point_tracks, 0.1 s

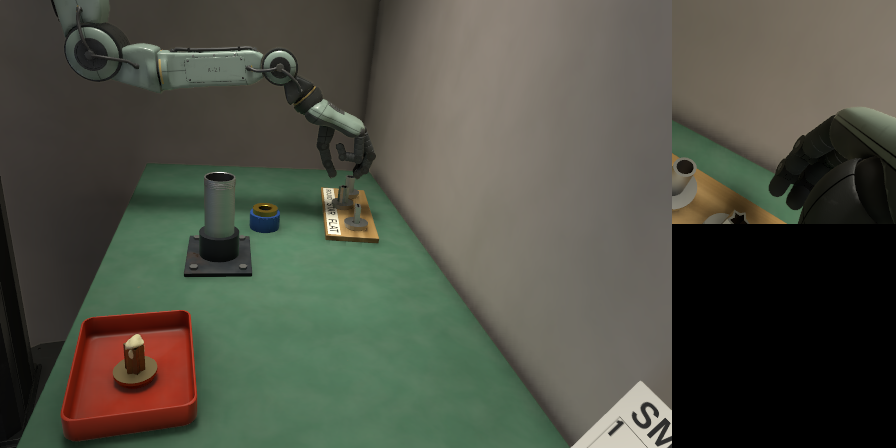R 19 -121 1139, 4 90 43, 100 -4 -1, 35, tips 20 29 149, 31 83 150, 8 83 150, -13 48 79. Camera 1245, 10 -91 -41
0: (341.9, 115.0, 1.088)
1: (331.2, 169.1, 1.140)
2: (356.0, 168.1, 1.139)
3: (0.020, 0.029, 0.149)
4: (0.031, 0.083, 0.150)
5: (0.008, 0.083, 0.150)
6: (-0.013, 0.048, 0.079)

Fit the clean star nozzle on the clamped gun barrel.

0: (342.5, 115.5, 1.091)
1: (331.5, 169.4, 1.142)
2: (356.1, 168.6, 1.142)
3: (0.020, 0.030, 0.149)
